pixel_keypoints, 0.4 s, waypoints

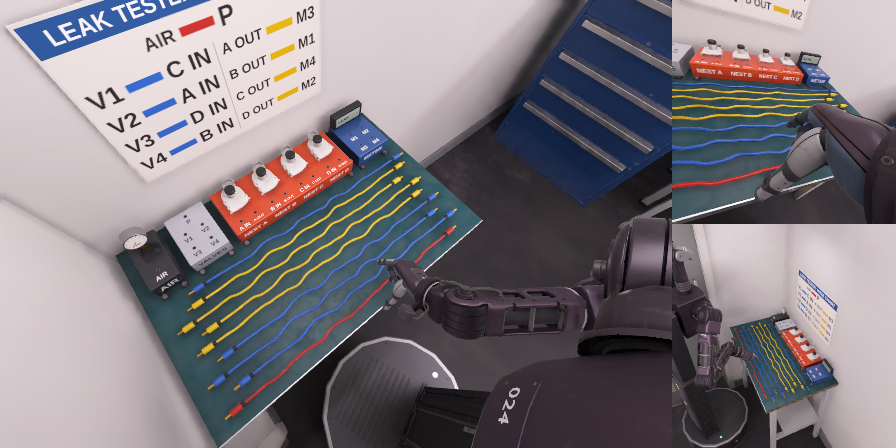R 101 128 660, -47 42 77, -7 -89 45, 60, tips 13 -11 103, 13 89 104, 5 36 63, -8 34 56, -18 32 50. Base. Camera 1525, 4 -45 -89

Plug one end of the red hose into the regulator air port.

R584560501549617498543558503t500500500i501500500m500499501r500500500l501500500 B523527640
